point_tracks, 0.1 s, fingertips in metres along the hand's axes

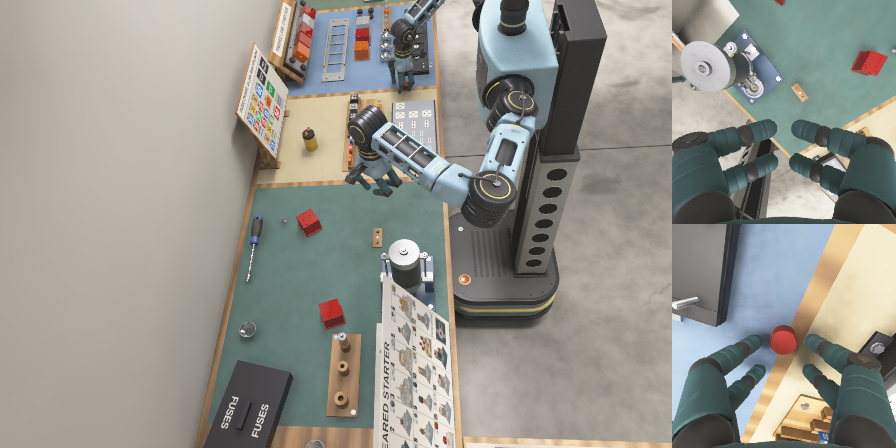R 244 -520 1988, 7 60 80, 29 75 -59, 42, tips 19 -29 131, 19 29 131, -19 29 131, -19 -29 131. L 104 -89 1349, 16 58 80, -72 -48 50, 11, tips 19 14 109, 19 -14 109, -19 -13 109, -19 13 109. Base. Camera 2124, -16 -58 -80
0: (401.5, 56.0, 1.892)
1: (397.4, 78.5, 2.006)
2: (403.5, 88.5, 1.969)
3 thumb: (0.019, -0.029, 0.131)
4 index: (0.019, 0.029, 0.131)
5 middle: (-0.019, 0.029, 0.131)
6 ring: (-0.019, -0.029, 0.131)
10: (371.3, 155.5, 1.253)
11: (371.6, 185.0, 1.357)
12: (381.0, 190.6, 1.342)
13 thumb: (0.019, 0.014, 0.109)
14 index: (0.019, -0.014, 0.109)
15 middle: (-0.019, -0.013, 0.109)
16 ring: (-0.019, 0.013, 0.109)
base: (0.000, 0.000, 0.000)

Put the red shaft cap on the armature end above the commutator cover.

0: (401.4, 56.0, 1.892)
1: (398.0, 79.5, 2.002)
2: (402.8, 87.4, 1.973)
3 thumb: (0.019, -0.018, 0.131)
4 index: (0.019, 0.017, 0.131)
5 middle: (-0.019, 0.018, 0.131)
6 ring: (-0.019, -0.017, 0.131)
10: (371.1, 155.5, 1.254)
11: (371.4, 185.0, 1.357)
12: (380.9, 190.6, 1.342)
15 middle: (-0.019, -0.012, 0.108)
